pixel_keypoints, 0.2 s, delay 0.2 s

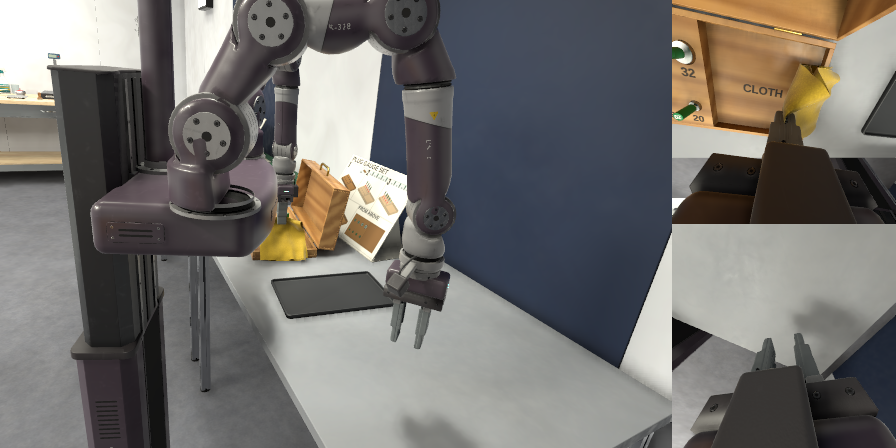R 121 189 715, -10 94 34, 92 21 -32, 29. L -174 -13 1339, -9 94 33, 29 34 -89, 4. Base. Camera 562, 9 -94 -34

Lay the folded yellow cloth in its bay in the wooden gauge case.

R581570501556658500584671500 L443447549443501545440495551 B500500500
